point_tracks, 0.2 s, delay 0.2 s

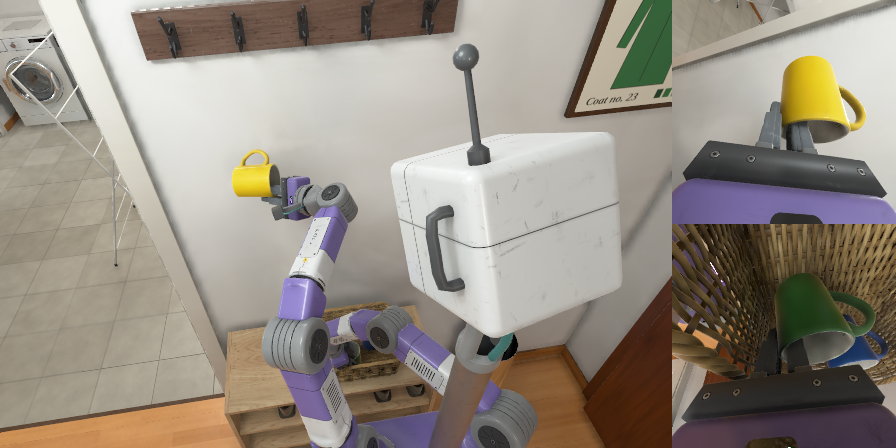R 58 474 1450, 48 57 67, -20 -67 71, 14. L -165 -74 1034, -76 -14 64, -1 -97 -24, 14. Camera 1417, -4 -73 -68
0: (335.2, 348.4, 1.370)
1: (353.1, 365.8, 1.438)
2: (350.8, 356.9, 1.462)
10: (302.2, 198.0, 0.958)
11: (267.2, 185.9, 1.030)
12: (267.9, 199.5, 1.038)

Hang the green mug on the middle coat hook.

0: (335.0, 344.8, 1.354)
1: (352.8, 361.2, 1.426)
2: (351.4, 355.9, 1.440)
10: (301.5, 189.5, 0.941)
11: (266.0, 180.5, 1.015)
12: (266.4, 188.7, 1.020)
